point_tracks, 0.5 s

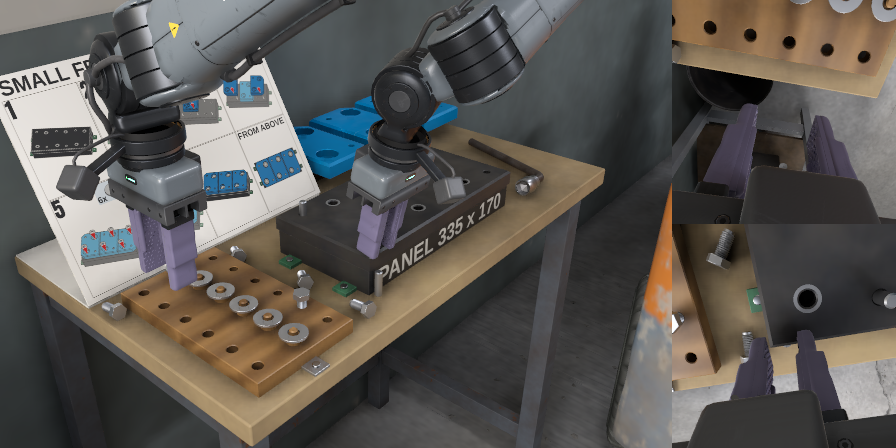R 50 20 895, -14 79 60, 67 -37 64, 21. L -174 43 752, 1 87 48, 74 32 -60, 41. Base. Camera 511, -1 -87 -48
0: (394.4, 156.9, 0.823)
1: (365.2, 245.8, 0.882)
2: (386.6, 232.8, 0.908)
10: (150.8, 157.9, 0.694)
11: (184.6, 275.3, 0.734)
12: (149.6, 254.6, 0.771)
base: (0.000, 0.000, 0.000)

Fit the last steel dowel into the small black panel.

0: (407.8, 172.7, 0.820)
1: (377.6, 261.4, 0.878)
2: (398.8, 248.2, 0.905)
10: (150.7, 157.9, 0.694)
11: (184.6, 275.3, 0.734)
12: (149.5, 254.5, 0.771)
